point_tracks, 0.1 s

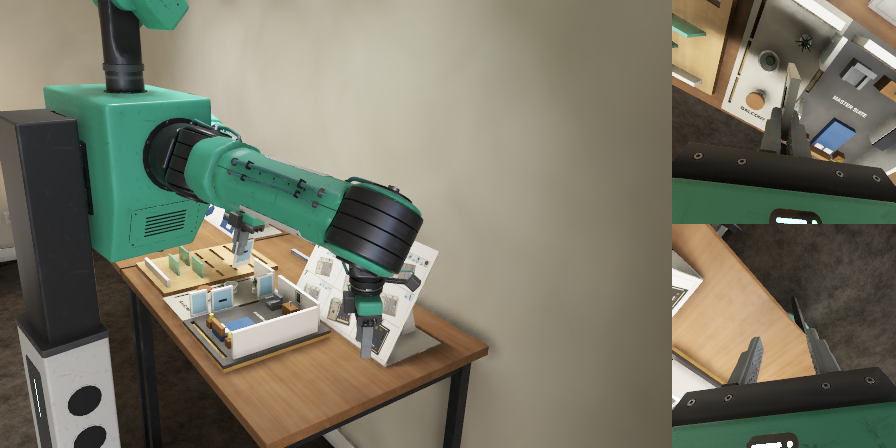R 56 243 1132, -3 94 33, 10 33 -94, 52. L -268 70 1527, -23 92 32, 79 37 -49, 7. Base. Camera 757, 3 -94 -33
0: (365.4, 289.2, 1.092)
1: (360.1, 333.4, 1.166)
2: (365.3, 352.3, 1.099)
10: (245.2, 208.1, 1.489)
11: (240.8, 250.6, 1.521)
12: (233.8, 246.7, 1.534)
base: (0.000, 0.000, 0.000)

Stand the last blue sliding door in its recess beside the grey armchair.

10: (252.1, 220.5, 1.458)
11: (245.3, 262.5, 1.494)
12: (240.9, 259.0, 1.506)
